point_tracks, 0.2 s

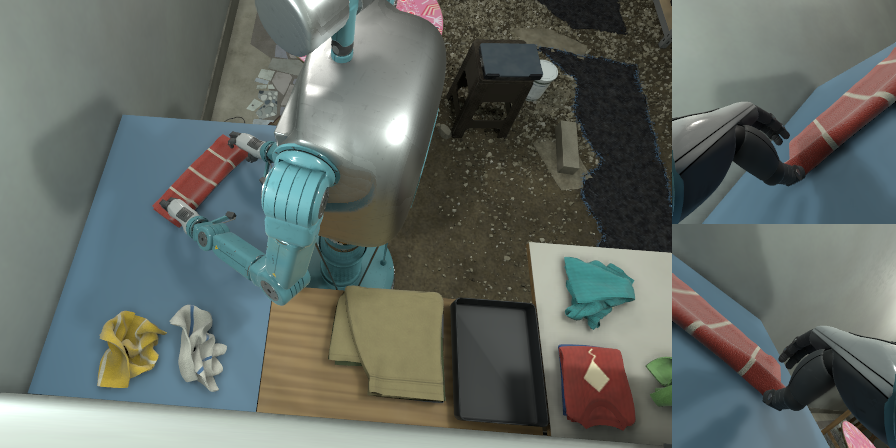R -305 -232 1372, -42 8 90, -70 -66 -27, 49, tips 15 15 124, 21 79 125, 4 79 125. L -469 -31 1279, -43 8 90, 70 67 27, 48, tips 15 -15 125, 21 -78 126, 4 -78 126. Base. Camera 1213, 2 -40 -92
0: (249.2, 141.4, 1.264)
1: (248.2, 158.3, 1.381)
2: (231.9, 143.1, 1.363)
3: (0.015, 0.015, 0.124)
4: (0.021, 0.079, 0.125)
5: (0.004, 0.079, 0.125)
10: (182.5, 208.1, 1.171)
11: (187.2, 220.3, 1.289)
12: (169.2, 205.1, 1.270)
13: (0.015, -0.015, 0.125)
14: (0.021, -0.078, 0.126)
15: (0.004, -0.078, 0.126)
base: (0.000, 0.000, 0.000)

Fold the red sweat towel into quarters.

0: (251.0, 139.5, 1.247)
1: (250.6, 157.6, 1.364)
2: (233.7, 142.7, 1.347)
4: (0.021, 0.080, 0.125)
5: (0.004, 0.080, 0.125)
10: (184.5, 208.5, 1.152)
11: (190.0, 221.5, 1.269)
12: (171.7, 206.3, 1.252)
